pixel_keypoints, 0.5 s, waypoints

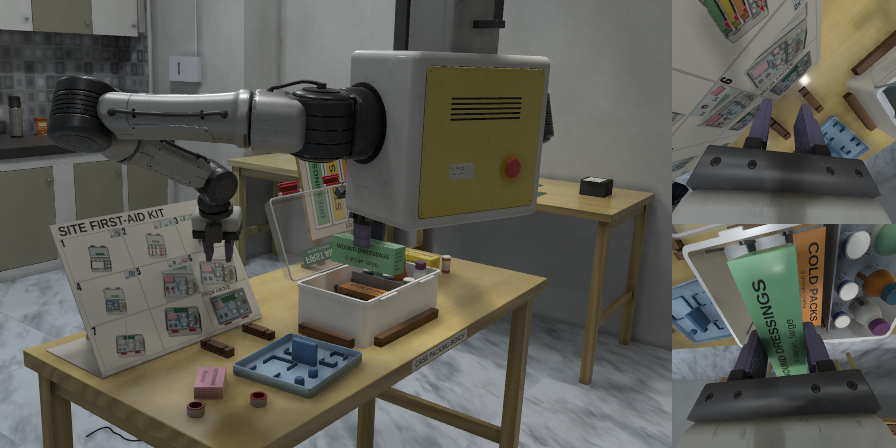R 73 36 1558, -8 98 17, 59 -9 80, 45. L -246 60 1482, -3 84 55, 100 4 -2, 30. Base. Camera 588, 3 -97 -23

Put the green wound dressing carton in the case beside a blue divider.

R512490473499574473515569470 L380469500395542500372540500 B500500500
